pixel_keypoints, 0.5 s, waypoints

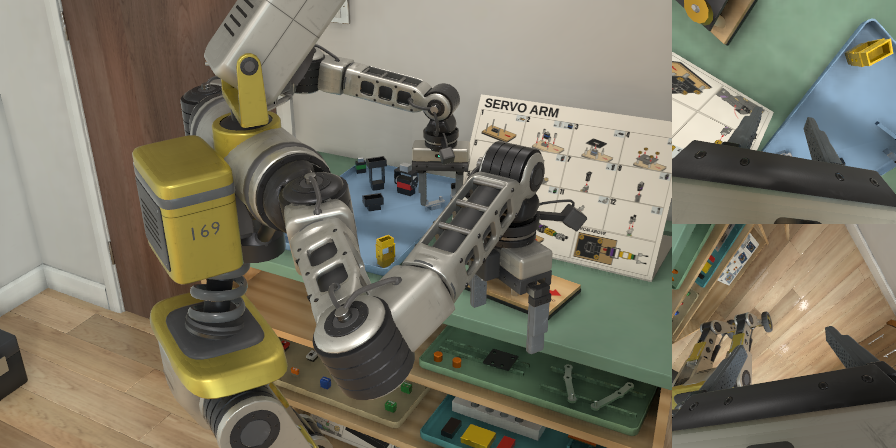R 218 122 1093, 6 88 46, 44 39 -81, 110. L 214 -50 1739, 6 88 47, -98 -4 20, 59. Base. Camera 876, -6 -88 -46

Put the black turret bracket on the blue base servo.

R671518500 L538359585523438575558431590 B500500500
